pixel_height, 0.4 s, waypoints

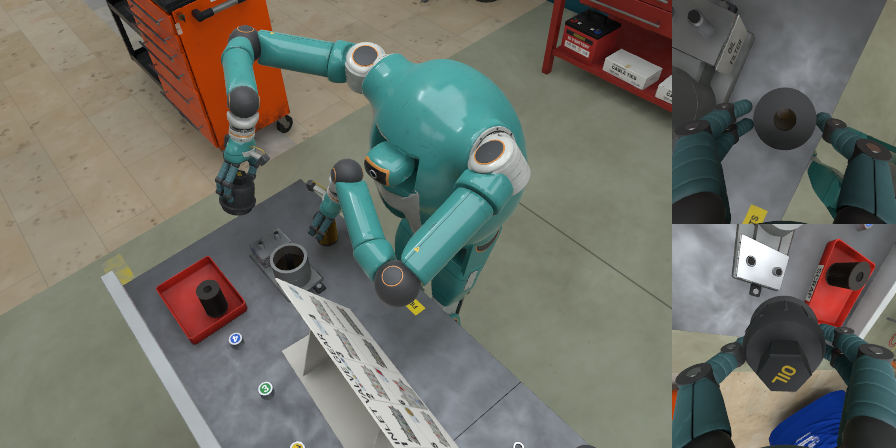R -358 991 1000, -26 94 -21, -49 -32 -81, 71, tips 0 -45 145, 12 43 146, -12 43 146. L -157 1135 991, -33 92 20, 52 0 86, 69, tips 0 44 145, 12 -43 147, -12 -43 146. Base. Camera 1202, -9 75 65, 99 11 0

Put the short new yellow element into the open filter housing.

R237187212500500500485t500533492i500474495m500474495 L325221067499501500468t500487500i500511500m500511500 B500500500
